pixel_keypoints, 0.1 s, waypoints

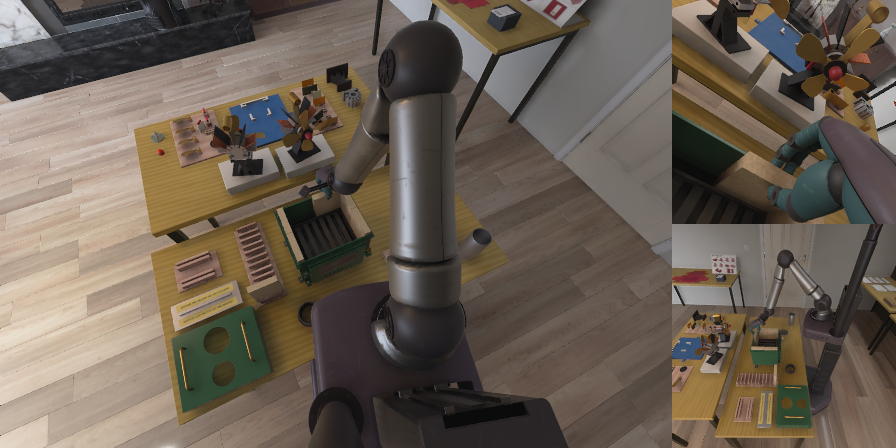R -32 -101 915, -1 46 89, -37 -82 43, 14, tips 15 32 125, 24 60 126, 6 61 125, -10 43 56, -22 42 51. Base. Camera 982, 0 -47 -88

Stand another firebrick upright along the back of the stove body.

R488416498490455501488448495t501507498i499496499m500497499r500499500l501499500 B500500500
